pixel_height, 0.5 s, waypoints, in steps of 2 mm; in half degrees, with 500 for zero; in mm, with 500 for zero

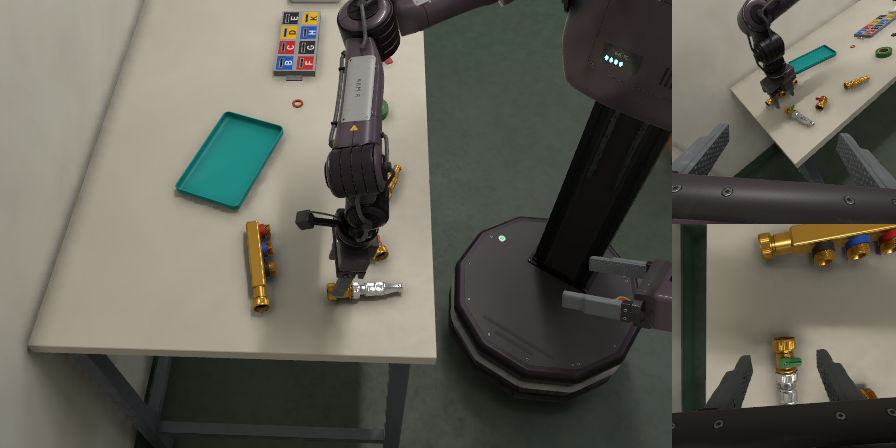R -36 1015 598, -26 97 -2, -8 0 100, 65. L 312 793 446, -82 38 43, 56 44 70, 110. Camera 1902, -3 82 57, 100 4 0

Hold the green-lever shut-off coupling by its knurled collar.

R331291409500500500490 L585281554
